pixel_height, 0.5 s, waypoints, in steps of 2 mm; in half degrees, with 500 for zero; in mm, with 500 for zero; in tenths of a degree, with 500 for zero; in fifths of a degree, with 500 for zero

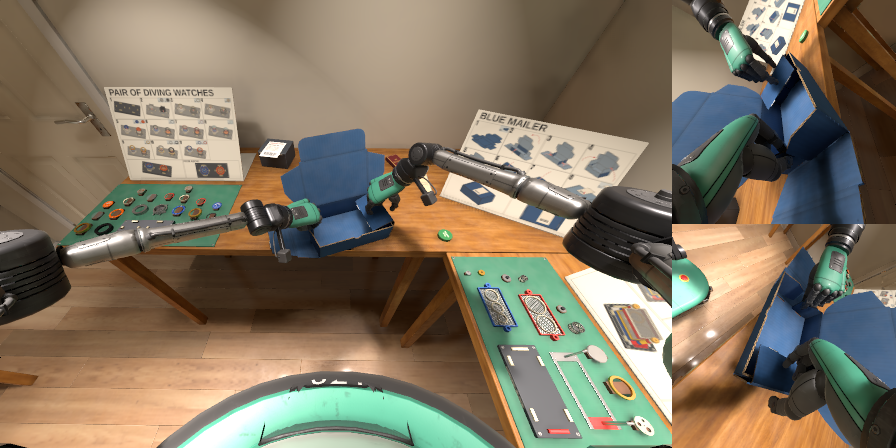R 141 488 486, 18 95 27, -98 21 -7, 32, tips 15 16 125, 14 81 126, 6 44 75, -10 40 66, -22 39 59. L -76 525 450, 0 91 42, -89 19 -41, 0, tips 15 -42 124, 17 -53 125, 6 -45 63, -10 -43 56, -22 -42 51. Base. Head 0 48. Camera 1449, 0 75 66, 100 0 0

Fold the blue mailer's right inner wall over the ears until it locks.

R379209476502485501473t501518497i502480497m500500497r500500497l501500497 L310227459500500501500t509476489i507529483m500500500r500500500l500500500 B500500500
